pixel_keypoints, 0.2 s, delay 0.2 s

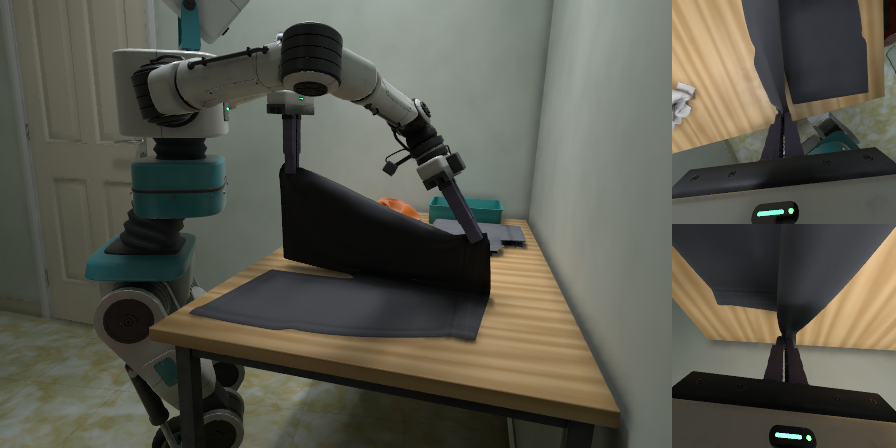R 269 21 865, 47 88 -4, 42 -19 88, 4. L -100 -127 1012, -1 98 21, -43 19 -89, 4. Base. Camera 1120, 2 -98 -22

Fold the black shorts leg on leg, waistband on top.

R607434510636515514637512508 L455334504454416507457415501 B501500486
